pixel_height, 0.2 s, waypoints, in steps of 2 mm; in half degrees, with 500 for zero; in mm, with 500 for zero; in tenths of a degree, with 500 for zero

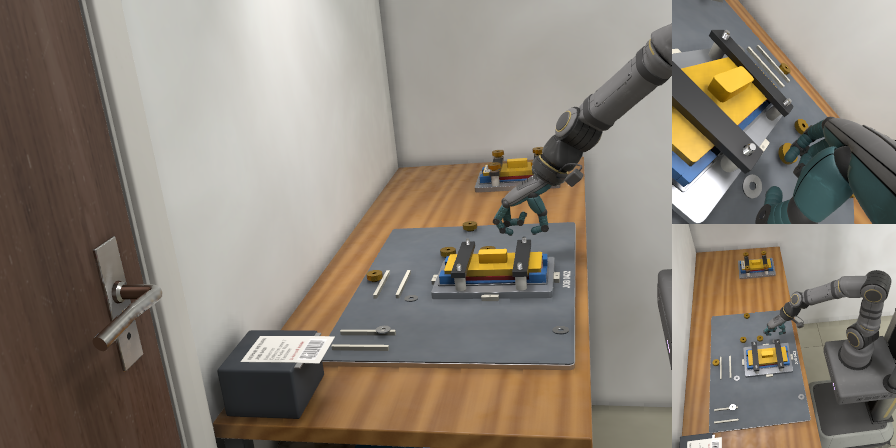R 272 523 1378, 0 100 0, -96 0 28, 19, tips 13 18 90, 14 61 91, 5 36 62. Base. Camera 1338, -4 31 95, 99 14 0

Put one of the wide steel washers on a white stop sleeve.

R522235407500500500501t500498500i500501500m500500500 B500500500
